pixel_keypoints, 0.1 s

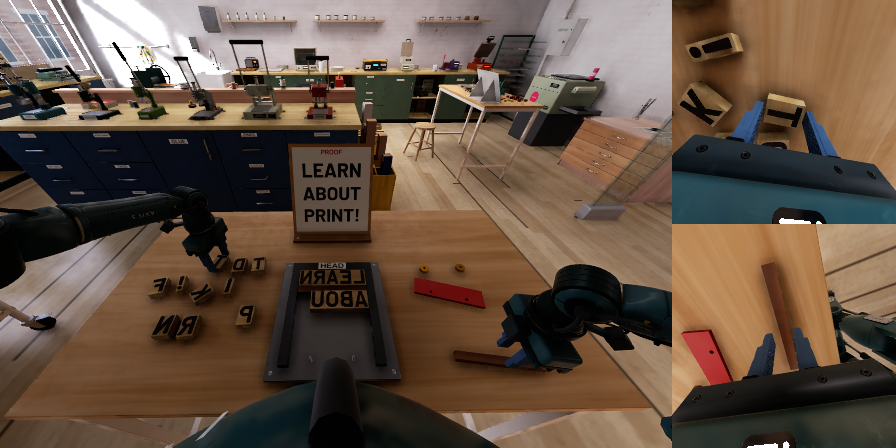R 342 253 442, 0 76 65, -12 64 -76, 27. L -346 106 659, 0 77 64, 18 -63 75, 55. Base. Head 0 40. Camera 532, 0 -77 -64

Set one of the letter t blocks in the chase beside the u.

L368508505388542498377566512 B500500500
